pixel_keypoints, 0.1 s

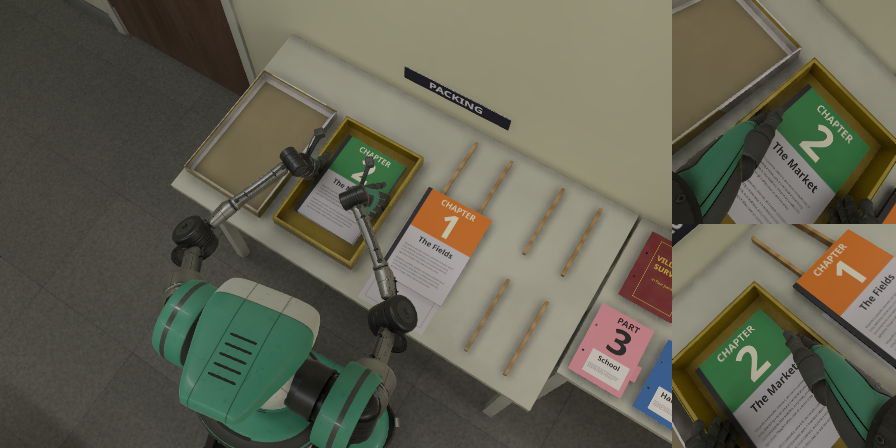R 58 -104 1982, -42 -26 87, 83 28 48, 30, tips 56 104 74, 27 145 95, 4 153 102, -17 145 98, -40 124 85. L 9 -136 1998, 76 43 48, 32 39 -86, 30, tips 56 -104 75, 27 -145 95, 5 -154 102, -18 -145 97, -40 -122 85. Base. Camera 2639, -7 -36 -93

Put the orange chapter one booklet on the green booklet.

R538459498513442499525448497t500500500i500500500m500501500r500500500l500501500 L470400498504432500499426497t500500500i500500500m500501501r500500500l500500500 B500500500
